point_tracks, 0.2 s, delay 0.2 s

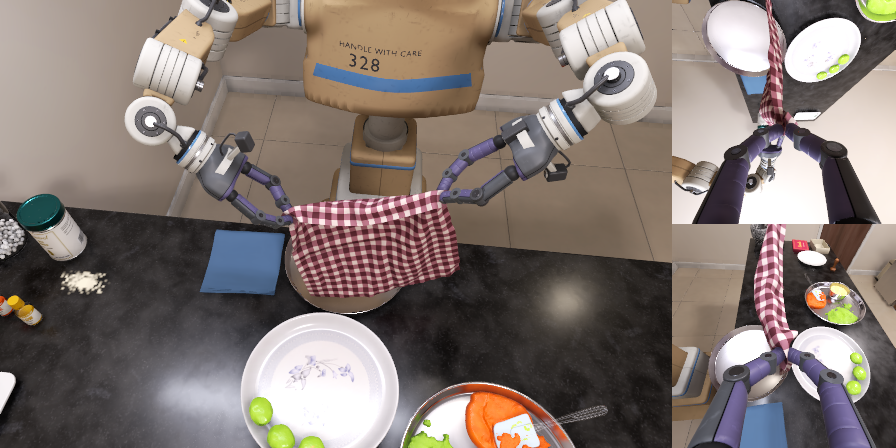R -80 -17 762, 75 54 39, -22 76 -62, 0, tips 0 -6 147, 0 8 148. L 159 -47 681, -72 46 51, 5 78 -63, 0, tips 0 8 148, 0 -8 148. Camera 867, 0 -59 -81
0: (220.2, 168.3, 0.716)
1: (286.0, 207.6, 0.768)
2: (282.4, 217.0, 0.756)
3: (0.000, -0.006, 0.147)
4: (0.000, 0.008, 0.148)
10: (527.1, 142.9, 0.619)
11: (449.5, 194.6, 0.674)
12: (446.7, 184.2, 0.687)
13: (0.000, 0.008, 0.148)
14: (0.000, -0.008, 0.148)

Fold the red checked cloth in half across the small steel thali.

0: (202.3, 139.2, 0.665)
1: (269.6, 191.0, 0.715)
2: (264.9, 199.7, 0.701)
3: (0.000, 0.024, 0.128)
4: (0.000, -0.034, 0.118)
10: (527.1, 158.2, 0.621)
11: (450.6, 210.6, 0.674)
12: (447.3, 200.2, 0.687)
13: (0.000, -0.009, 0.139)
14: (0.000, 0.015, 0.137)
